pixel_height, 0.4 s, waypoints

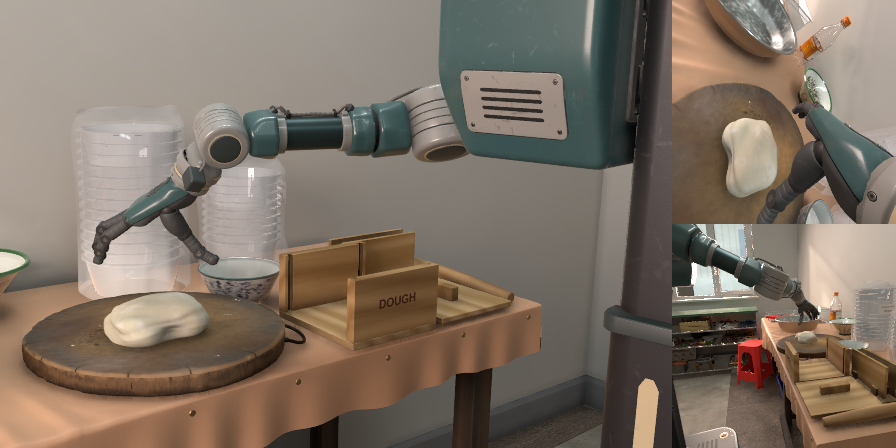R -255 315 1169, 3 98 20, -100 2 5, 96, tips 15 -36 107, 21 129 107, 4 131 108, -13 131 104, -31 125 83. Base. Camera 446, 0 21 98, 100 -2 0

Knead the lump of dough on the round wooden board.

R157273121516480504500t501500499i500501500m500500500r500500500l500500500 B500500500
